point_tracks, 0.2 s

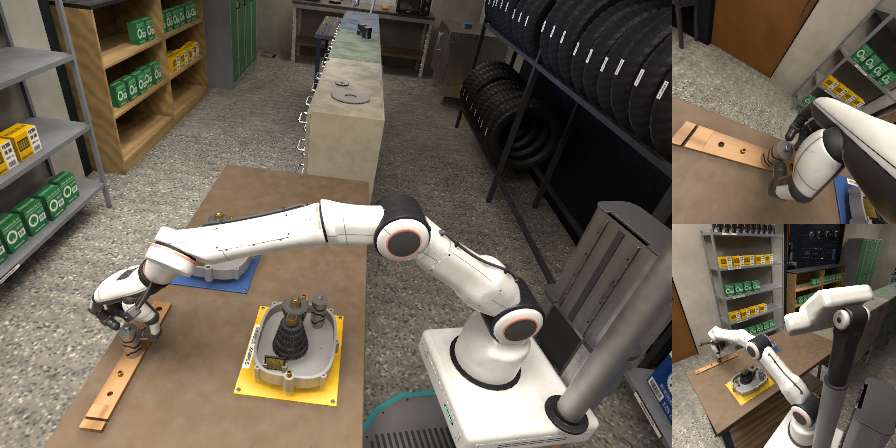R -453 240 923, -10 82 57, -95 -24 18, 27, tips 23 33 155, 23 100 156, 9 62 106, -14 57 94, -30 55 84. Base. Camera 839, 10 -82 -57
0: (118.6, 292.8, 0.855)
1: (138.4, 335.4, 0.919)
2: (119.9, 329.2, 0.928)
3: (0.023, 0.033, 0.155)
4: (0.023, 0.100, 0.156)
5: (0.009, 0.062, 0.106)
6: (-0.014, 0.057, 0.094)
7: (-0.030, 0.055, 0.084)
base: (0.000, 0.000, 0.000)

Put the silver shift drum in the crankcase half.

0: (119.3, 296.2, 0.860)
1: (138.9, 338.3, 0.924)
2: (120.6, 332.1, 0.932)
6: (-0.014, 0.057, 0.093)
7: (-0.030, 0.056, 0.084)
